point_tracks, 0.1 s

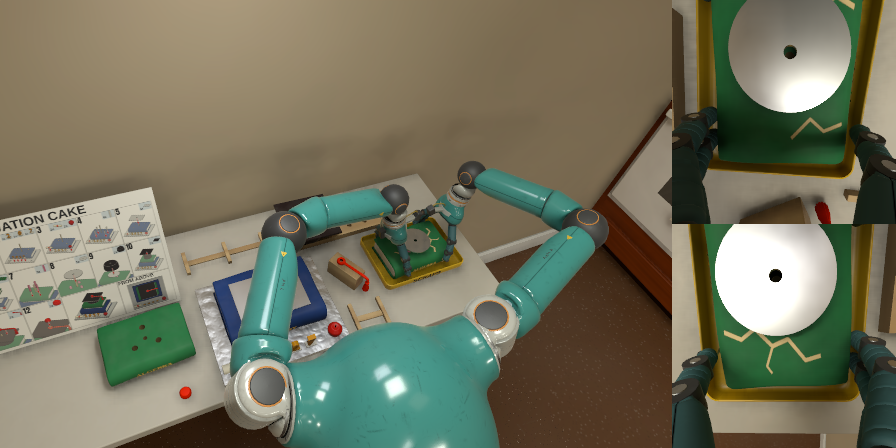R 274 38 1435, -30 69 65, -45 -71 54, 125, tips 0 -74 146, 12 69 148, -12 69 148. L 160 75 1388, 10 57 82, 44 71 -55, 125, tips 0 73 146, 12 -69 147, -12 -69 147. Base. Camera 1133, 11 -64 -76
0: (450.6, 206.1, 1.357)
1: (445.9, 255.3, 1.396)
2: (417.8, 218.2, 1.475)
3: (0.000, -0.074, 0.146)
4: (0.012, 0.069, 0.148)
5: (-0.012, 0.069, 0.148)
10: (393.1, 225.6, 1.290)
11: (406.8, 270.4, 1.348)
12: (380.2, 231.3, 1.428)
13: (0.000, 0.073, 0.146)
14: (0.012, -0.069, 0.147)
15: (-0.012, -0.069, 0.147)
base: (0.000, 0.000, 0.000)

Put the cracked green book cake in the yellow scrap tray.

0: (451.1, 205.1, 1.354)
1: (446.4, 254.5, 1.393)
2: (418.0, 217.2, 1.472)
3: (0.000, -0.076, 0.146)
4: (0.012, 0.072, 0.148)
5: (-0.012, 0.072, 0.148)
10: (393.5, 224.8, 1.286)
11: (407.1, 269.7, 1.345)
12: (380.4, 230.2, 1.424)
13: (0.000, 0.075, 0.146)
14: (0.012, -0.072, 0.147)
15: (-0.012, -0.072, 0.147)
